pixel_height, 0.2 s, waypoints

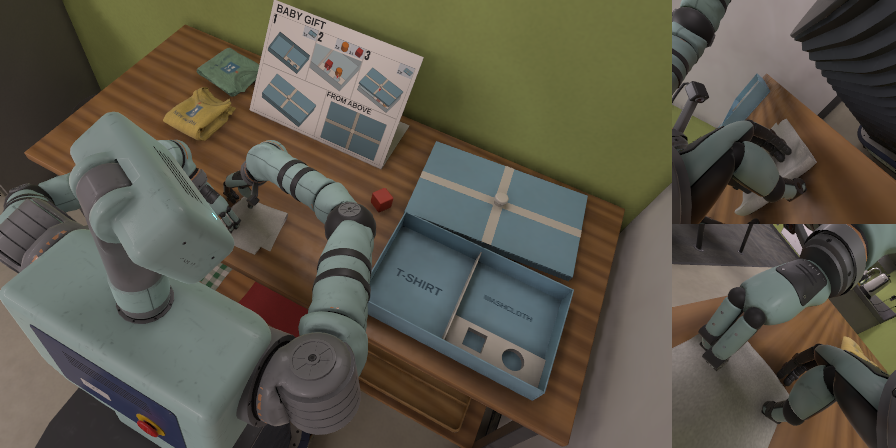R -168 979 706, 10 99 -5, -89 11 44, 33, tips 13 17 104, 18 62 105, 3 62 105. L -207 979 634, 11 99 -5, -89 12 44, 34, tips 13 -15 104, 18 -62 105, 4 -62 105. Base. Camera 994, 5 83 55, 100 -7 0

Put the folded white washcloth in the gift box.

R242201013500500499493t500504500i500495500m500496500 L223225013500500499491t500495500i500505500m500505500 B500500500
